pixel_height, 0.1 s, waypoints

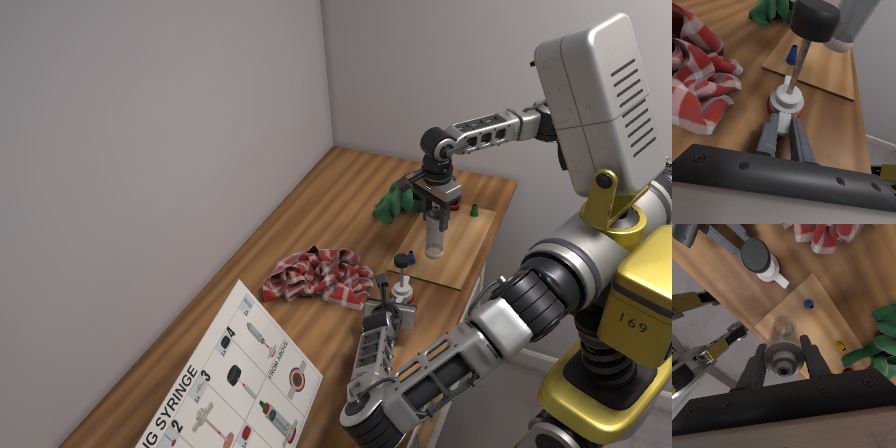R 173 859 1078, 0 100 0, -58 0 82, 45. L 73 1011 958, 24 53 81, 96 0 -29, 17. Base. Camera 1036, -5 62 78, 100 8 0

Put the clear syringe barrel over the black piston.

R425204240500482500493 L397303025500500500483 B500500500
